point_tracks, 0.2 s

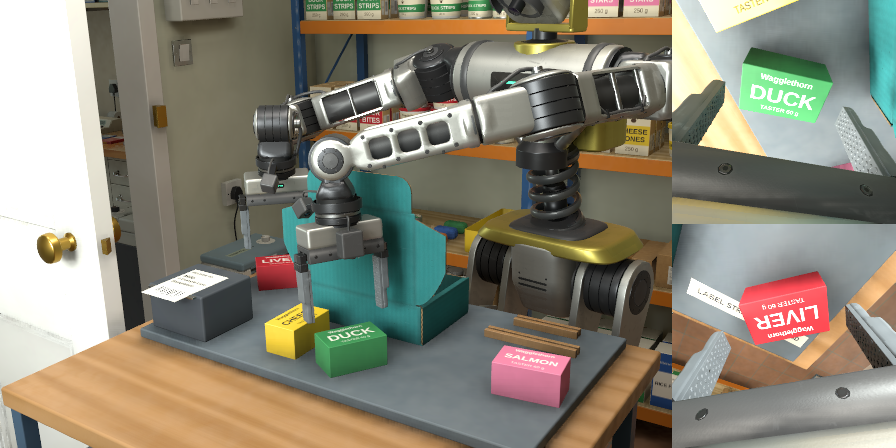R -98 25 1396, 2 93 38, -99 8 -14, 104. L 14 114 1105, 8 98 19, 92 -15 37, 100. Base. Camera 1390, -4 -96 -29
0: (276.0, 172.9, 1.350)
1: (314.3, 234.4, 1.404)
2: (244.1, 240.3, 1.387)
10: (337.6, 220.9, 1.082)
11: (383.2, 296.9, 1.127)
12: (304.6, 313.2, 1.083)
base: (0.000, 0.000, 0.000)

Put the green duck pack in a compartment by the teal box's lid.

0: (275.8, 173.0, 1.350)
1: (314.2, 234.5, 1.405)
2: (244.0, 240.5, 1.387)
10: (338.7, 236.3, 1.087)
11: (382.8, 311.6, 1.132)
12: (307.3, 327.8, 1.089)
